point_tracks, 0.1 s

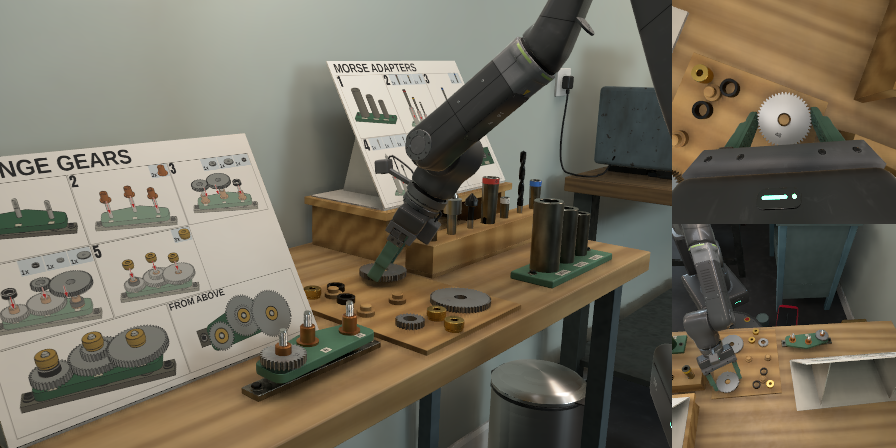R 79 70 1168, -47 81 35, 31 -22 92, 75. Camera 365, 0 -97 -23
0: (418.3, 206.2, 1.125)
1: (374.4, 272.6, 1.124)
2: (388.5, 256.9, 1.211)

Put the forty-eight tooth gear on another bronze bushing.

0: (418.4, 200.6, 1.122)
1: (375.4, 266.0, 1.127)
2: (387.5, 252.8, 1.202)
